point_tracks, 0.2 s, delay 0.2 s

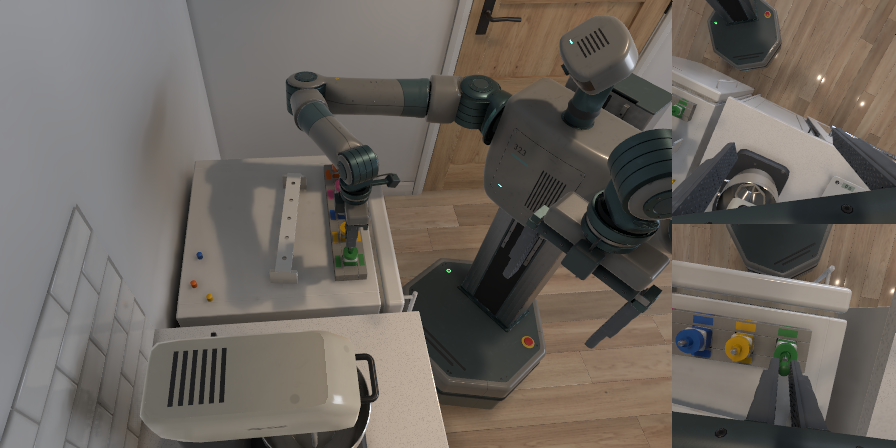R 37 36 1188, -3 61 79, 10 79 -60, 14. L 304 109 672, -3 61 79, 64 62 -45, 128. Base. Camera 1940, 3 -61 -79
0: (352.8, 207.0, 1.092)
1: (348.9, 232.1, 1.198)
2: (350.5, 243.2, 1.177)
10: (590.1, 253.1, 0.577)
11: (597.9, 339.3, 0.639)
12: (509.1, 265.7, 0.706)
base: (0.000, 0.000, 0.000)

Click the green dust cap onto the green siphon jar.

0: (353.9, 208.6, 1.094)
1: (350.3, 234.9, 1.197)
2: (351.6, 243.6, 1.181)
10: (589.7, 252.5, 0.577)
11: (597.5, 338.8, 0.639)
12: (508.7, 265.2, 0.706)
